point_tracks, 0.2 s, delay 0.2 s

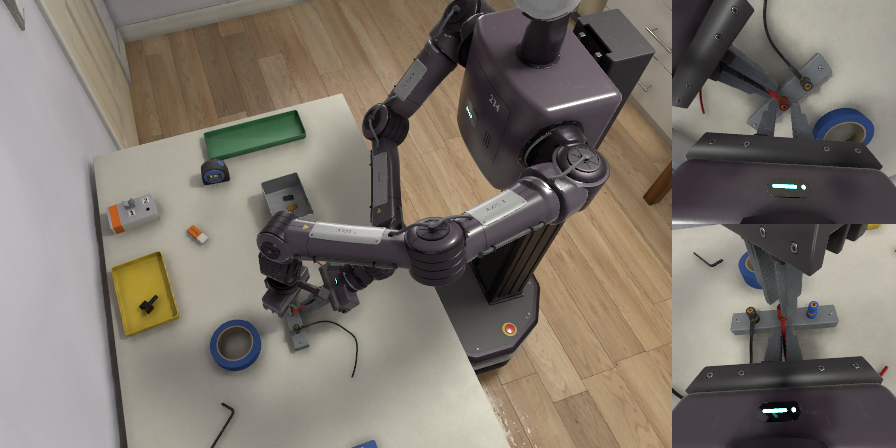R -67 191 1265, -77 53 36, -31 -80 51, 5. L -103 186 1233, 2 53 85, -51 73 -45, 21. Base. Camera 1199, -2 -53 -85
0: (346.3, 279.8, 1.221)
1: (307.8, 310.2, 1.258)
2: (304.6, 300.6, 1.271)
10: (284.1, 281.9, 1.132)
11: (284.2, 312.7, 1.224)
12: (294.2, 298.2, 1.243)
base: (0.000, 0.000, 0.000)

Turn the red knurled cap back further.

0: (352.9, 277.5, 1.223)
1: (313.8, 306.9, 1.261)
2: (311.3, 299.3, 1.271)
10: (295.0, 283.1, 1.076)
11: (289.9, 317.7, 1.163)
12: (302.6, 304.6, 1.182)
